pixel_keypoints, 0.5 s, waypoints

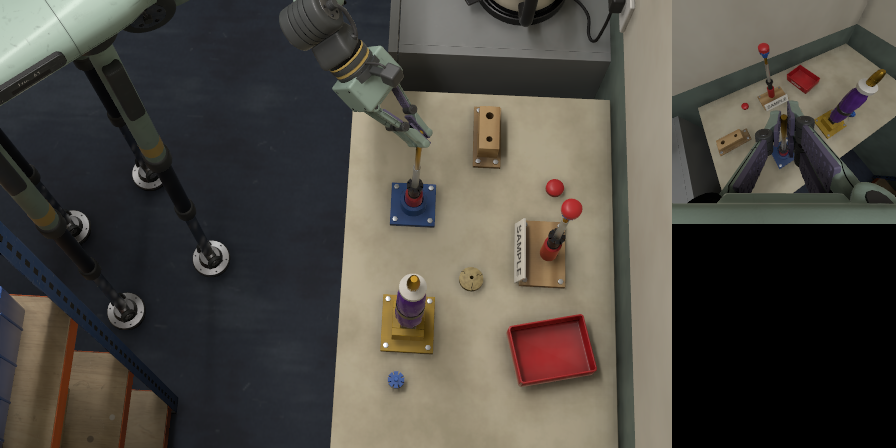R 124 -138 1572, 65 62 44, -57 78 -25, 7. Base. Camera 1753, -3 -33 -94

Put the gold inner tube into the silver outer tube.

R530320550581388548574403549 B500500500
